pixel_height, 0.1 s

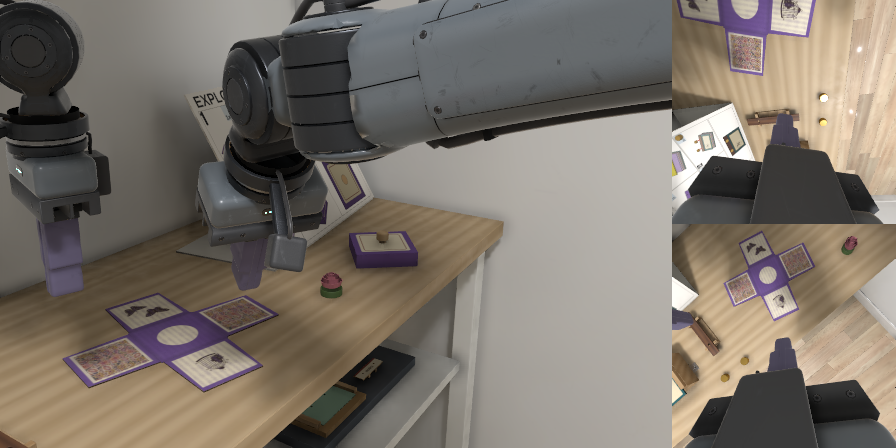R -82 242 553, -22 87 45, 90 0 45, 0. L -250 249 547, -3 100 1, 62 3 -78, 0. Base. Camera 410, 0 33 94, 100 0 0

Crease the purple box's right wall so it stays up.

R244270168500500500501 L062279161500500500501 B543509562
